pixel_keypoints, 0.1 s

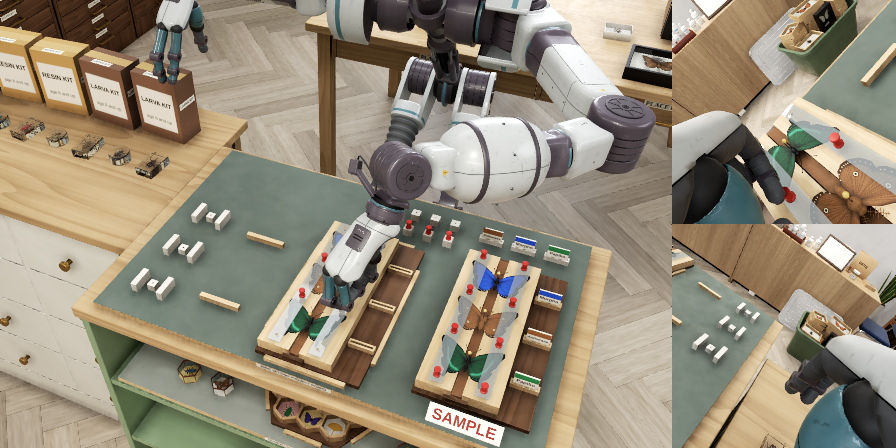R -327 -357 1521, 0 74 67, -38 62 -69, 119, tips 21 -14 152, 30 130 154, 6 130 155. L 32 129 1231, 10 72 69, 66 -56 50, 6, tips 24 -39 133, 27 -76 134, 9 -54 93. Base. Camera 988, 0 -74 -67

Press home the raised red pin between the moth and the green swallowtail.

R342178500t500500500i500500500 L512546505523606506511622504t500500500i500499501m500500500 B500500500
